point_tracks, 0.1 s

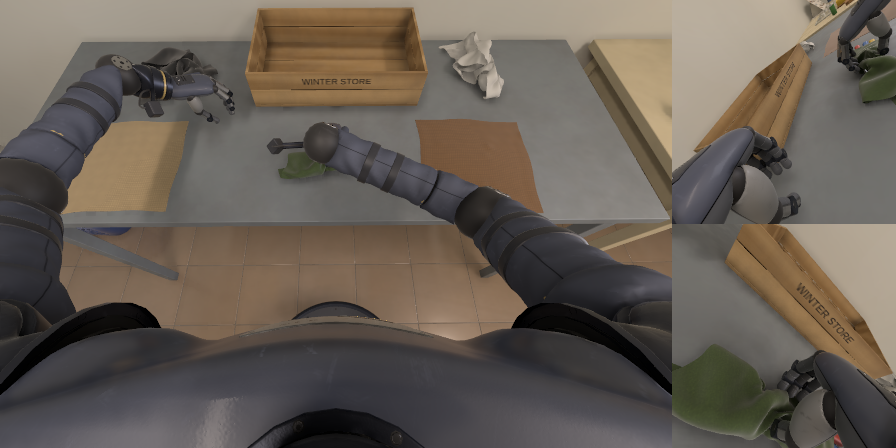R -18 -181 705, 10 34 94, 1 -94 34, 31, tips 15 26 123, 21 72 125, 4 71 125, -13 74 122, -28 73 110. L -306 -297 710, 20 27 94, -81 59 0, 30, tips 15 -24 124, 21 -69 125, 4 -70 125, -13 -70 122, -28 -72 110. Base. Head 0 66. Camera 596, 0 -41 -91
0: (321.6, 124.6, 0.593)
1: (328.1, 163.5, 0.696)
2: (328.4, 147.3, 0.713)
3: (0.015, 0.026, 0.123)
4: (0.021, 0.072, 0.125)
5: (0.004, 0.071, 0.125)
6: (-0.013, 0.074, 0.122)
7: (-0.028, 0.073, 0.110)
10: (189.5, 77.9, 0.597)
11: (214.0, 118.5, 0.710)
12: (228.9, 107.6, 0.710)
13: (0.015, -0.024, 0.124)
14: (0.021, -0.069, 0.125)
15: (0.004, -0.070, 0.125)
16: (-0.013, -0.070, 0.122)
17: (-0.028, -0.072, 0.110)
base: (0.000, 0.000, 0.000)
head: (0.001, 1.150)

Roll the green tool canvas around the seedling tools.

0: (321.9, 125.8, 0.596)
1: (328.3, 167.8, 0.696)
2: (328.8, 145.3, 0.720)
3: (0.015, 0.012, 0.124)
4: (0.021, 0.078, 0.125)
5: (0.004, 0.080, 0.125)
6: (-0.013, 0.079, 0.122)
7: (-0.028, 0.080, 0.109)
10: (189.6, 77.8, 0.598)
11: (214.1, 118.5, 0.711)
12: (229.1, 107.6, 0.711)
13: (0.015, -0.025, 0.124)
14: (0.021, -0.068, 0.125)
15: (0.004, -0.069, 0.125)
